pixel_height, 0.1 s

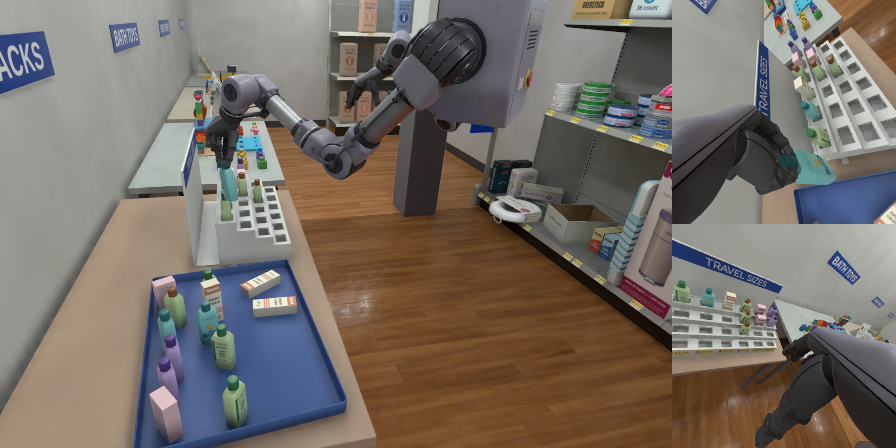R 104 274 1467, 0 100 0, -86 0 50, 96, tips 15 -12 123, 26 105 124, 5 106 125, -16 106 122, -40 102 103. L -306 380 1151, -9 97 -23, 58 -14 -80, 14, tips 15 -29 124, 21 -58 125, 5 -58 125, -12 -43 55, -28 -40 51. Base. Camera 742, 1 44 90, 100 -3 0

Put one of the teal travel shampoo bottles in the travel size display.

R363106468500500500500 L228151372507516502486t501489497i499506498m500506497r500501501l500500500
